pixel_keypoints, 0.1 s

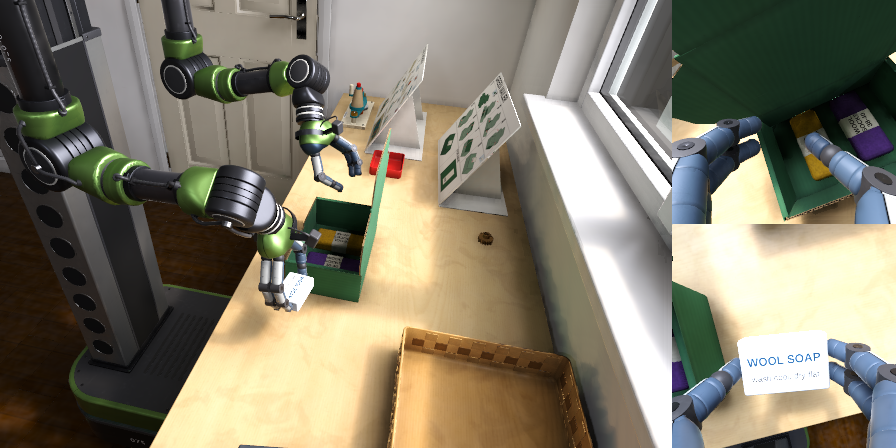R -80 116 815, 18 86 48, -35 51 -78, 70, tips 0 -43 145, 12 44 147, -12 44 146. L 22 -104 1007, 56 76 33, -61 65 -45, 39, tips 0 28 145, 12 -29 147, -12 -29 146. Base. Camera 698, 5 -80 -60

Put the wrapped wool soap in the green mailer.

R448470561469533553456567571t500512499i500489499m500488500 L471357537502424514517399492t500498501i500504499m500502500 B500500500
